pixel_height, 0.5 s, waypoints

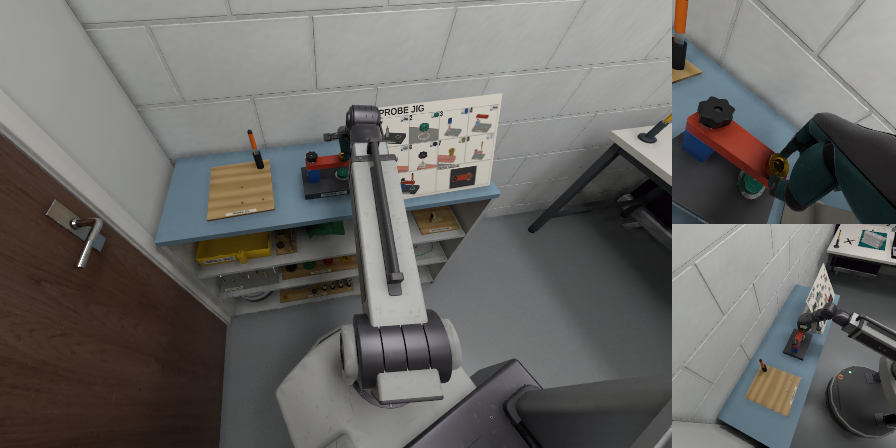R 27 565 699, -2 100 3, -18 -3 98, 7, tips 15 29 122, 15 69 123, 7 33 70, -8 29 64, -17 31 57. Camera 690, 0 81 59, 100 0 0

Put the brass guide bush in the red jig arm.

R343153125500500500504t500496500i500504500m500500500r500500500l501500501
